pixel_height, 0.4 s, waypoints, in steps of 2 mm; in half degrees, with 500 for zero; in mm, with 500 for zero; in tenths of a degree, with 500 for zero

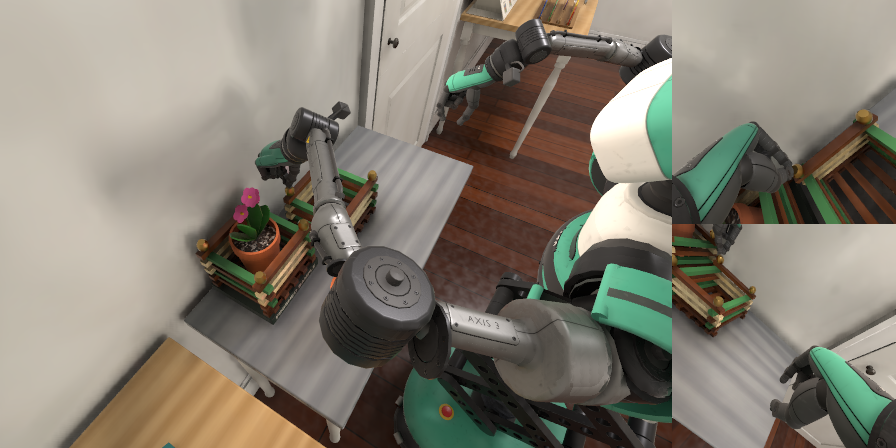R 286 510 727, 0 100 0, -91 0 40, 15, tips 15 26 124, 15 68 126, 6 43 74, -10 40 66, -22 39 60. L -110 543 542, 0 100 0, 80 0 -60, 0, tips 14 -40 124, 17 -51 126, 6 -44 65, -10 -42 57, -22 -41 53. Base. Camera 1514, 0 79 61, 100 0 0

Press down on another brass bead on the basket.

R451117502500500500499t500500500i500500500m500500500r500500499l500500500 L287187474500500500501t501490496i502510496m500500503r500501502l500501502 B500500500
